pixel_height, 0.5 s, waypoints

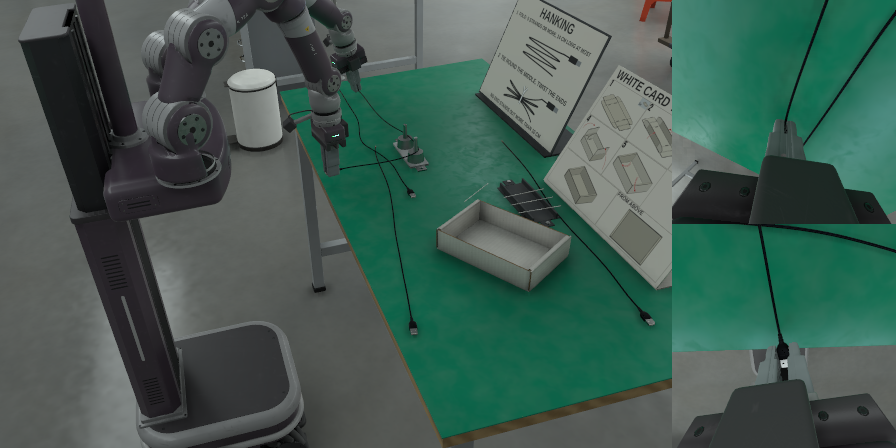R -66 783 1378, 1 100 -1, 40 -2 -92, 14. L 4 800 1905, 17 97 16, -88 22 -41, 2. Base. Camera 838, -4 56 82, 100 7 0

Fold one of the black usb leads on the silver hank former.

R327128077507575500487 L355085039500500500498 B500500500
